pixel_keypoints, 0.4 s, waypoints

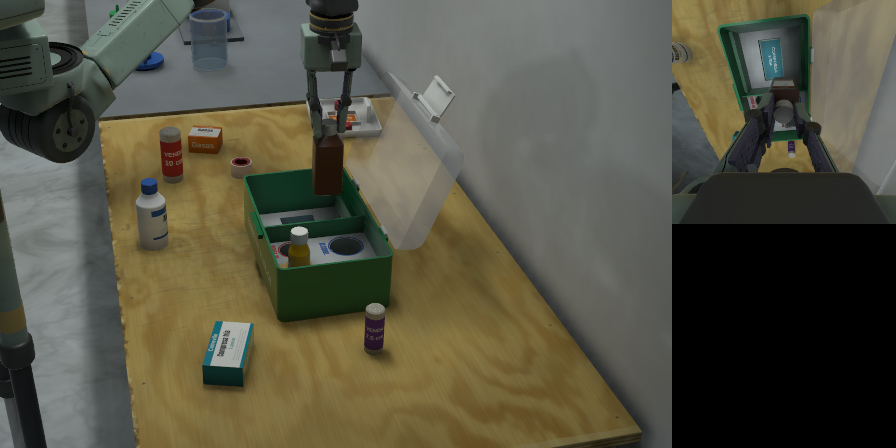R -11 -158 1515, -3 86 52, 99 -6 14, 24. Base. Camera 883, 2 -86 -51

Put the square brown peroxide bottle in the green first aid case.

R525324447509439448534435450 B500500500
